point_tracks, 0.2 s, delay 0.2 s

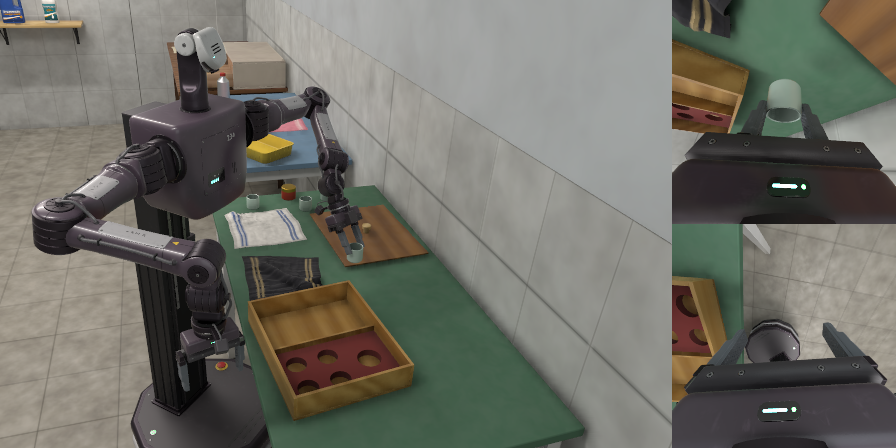R -264 322 1199, -5 88 48, -84 22 -49, 110. L 58 73 1746, 35 93 10, 68 -33 66, 48. Base. Camera 1027, 5 -88 -48
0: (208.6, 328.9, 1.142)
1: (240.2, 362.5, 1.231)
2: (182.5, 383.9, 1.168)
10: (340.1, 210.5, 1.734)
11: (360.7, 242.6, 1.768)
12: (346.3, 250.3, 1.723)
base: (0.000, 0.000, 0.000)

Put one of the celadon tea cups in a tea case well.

0: (208.7, 329.3, 1.142)
1: (240.2, 362.8, 1.231)
2: (182.5, 384.2, 1.168)
10: (335.8, 224.0, 1.656)
11: (354.2, 260.4, 1.674)
12: (337.5, 265.8, 1.644)
